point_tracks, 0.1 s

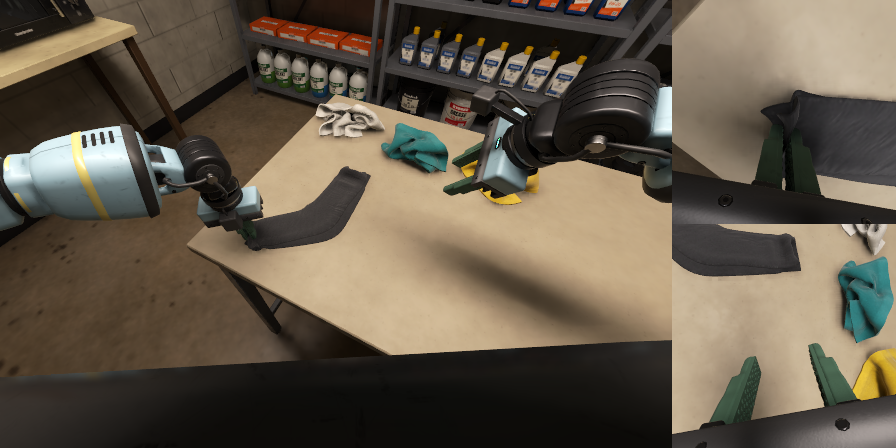R 214 -86 463, -27 13 95, 37 -90 23, 48. L -197 21 593, 8 57 82, 98 -19 4, 5. Base. Head -3 54. Camera 1329, 0 -58 -81
0: (519.8, 146.5, 0.349)
1: (450.5, 191.0, 0.455)
2: (460.7, 158.1, 0.471)
10: (225.8, 198.3, 0.494)
11: (253.6, 231.4, 0.593)
12: (242.5, 233.5, 0.592)
base: (0.000, 0.000, 0.000)
head: (-0.051, 0.949)

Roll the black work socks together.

0: (519.6, 146.4, 0.349)
1: (450.4, 190.9, 0.456)
2: (460.5, 158.0, 0.471)
10: (226.5, 198.5, 0.495)
11: (254.3, 231.5, 0.594)
12: (242.7, 233.8, 0.593)
head: (-0.051, 0.946)
